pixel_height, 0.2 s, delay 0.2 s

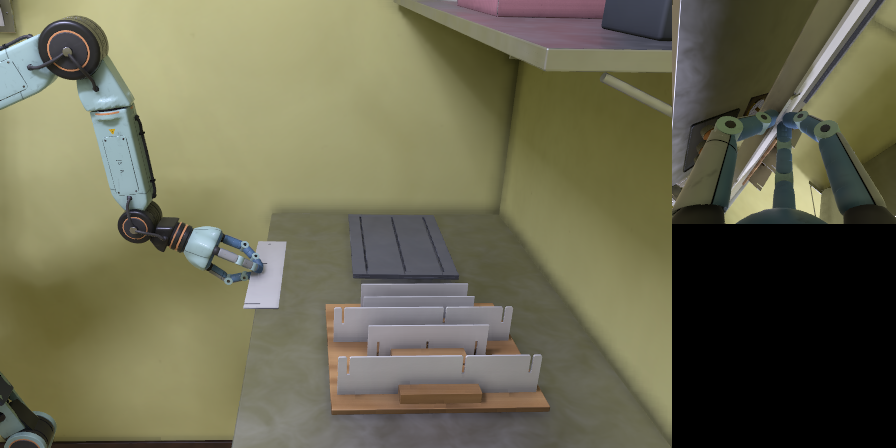R -157 585 1145, 91 42 1, 42 -91 1, 2, tips 0 -15 146, 6 3 146, -5 3 146. Base. Camera 596, 1 39 92, 100 -2 0

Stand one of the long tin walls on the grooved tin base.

R254262023500500500538t500531479i465480463m535479464 B500500500
